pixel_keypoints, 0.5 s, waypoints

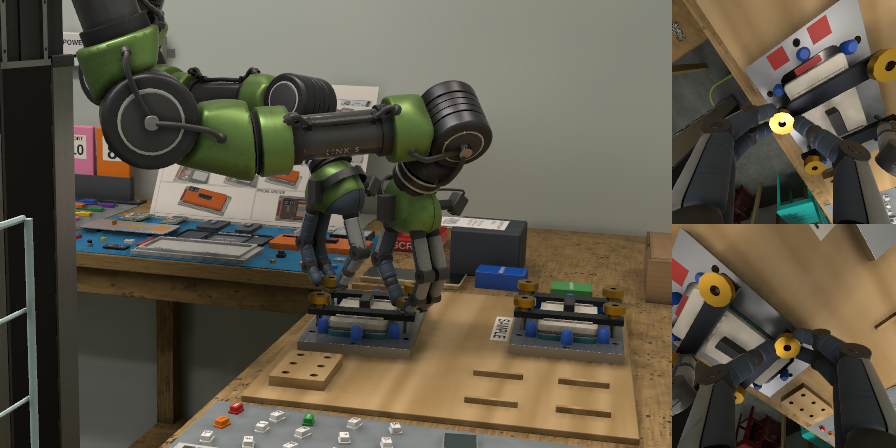R 86 91 1330, -3 98 20, 60 18 -78, 17, tips 0 -16 143, 12 19 145, -12 18 145. L -4 69 1425, -2 98 19, 68 16 -72, 18, tips 0 18 144, 12 -16 146, -12 -18 146. Base. Camera 411, 3 -98 -20

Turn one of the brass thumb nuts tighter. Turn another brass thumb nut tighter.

R573466500567605497571612503t500515493i500484494m500484495 L498442500499579502493573497t500482492i500517493m500520492 B500500500
